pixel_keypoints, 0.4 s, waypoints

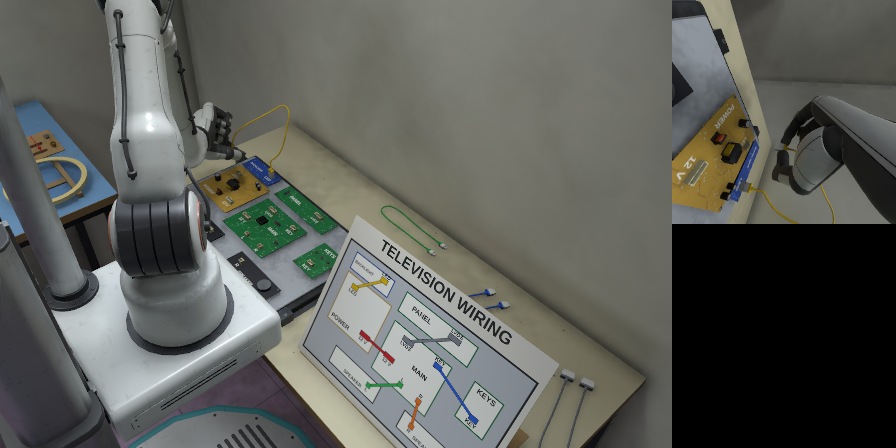R -247 -189 1482, 61 11 78, -59 -59 55, 1, tips 24 50 154, 27 81 157, 9 64 89, -14 61 79, -32 59 72. Base. Camera 967, 0 -74 -67

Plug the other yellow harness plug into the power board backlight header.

R367385517408397515404393512t502513494i502487493m500500500r500500500l501500500 B500500500
